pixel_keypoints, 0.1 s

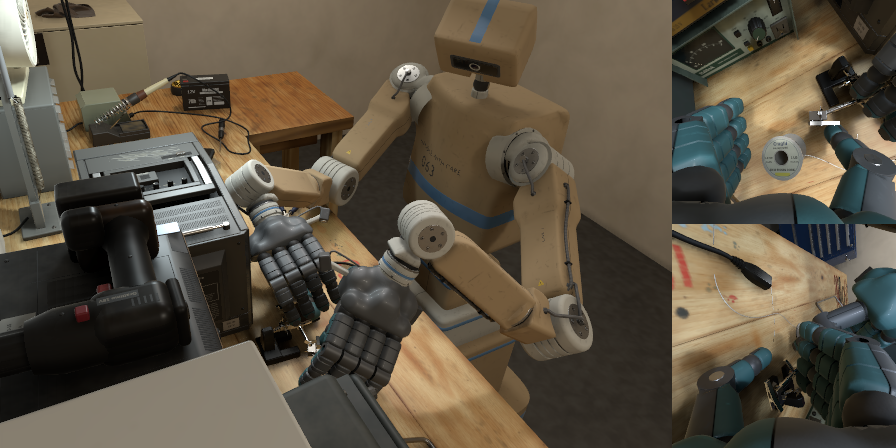R -45 148 1043, 46 85 -24, 9 -32 -94, 37, tips 0 -32 180, 43 31 184, 14 31 184, -14 31 184, -43 31 184. L -7 223 918, -53 81 25, -8 -34 94, 115, tips 0 74 180, 43 -67 184, 14 -67 184, -14 -67 184, -43 -67 184. Camera 1670, 5 -82 -57

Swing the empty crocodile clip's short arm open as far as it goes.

R445543503474628500474623513t500499500i500498499m500498499r500498499l500486497 L534617501490670499497740506t500499500i500499500m500499500r500499500l500499500
